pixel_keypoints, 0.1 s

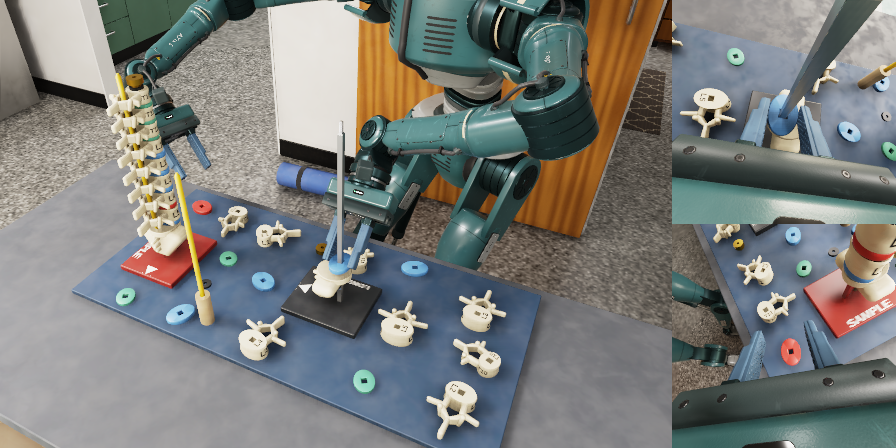R -289 -114 1099, 51 86 2, -70 43 -56, 48. L 9 54 879, -33 94 -8, -89 -28 37, 34. Base. Camera 701, 0 -79 -61

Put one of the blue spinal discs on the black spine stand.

R327339500 L528454508493550507517563511 B500500500
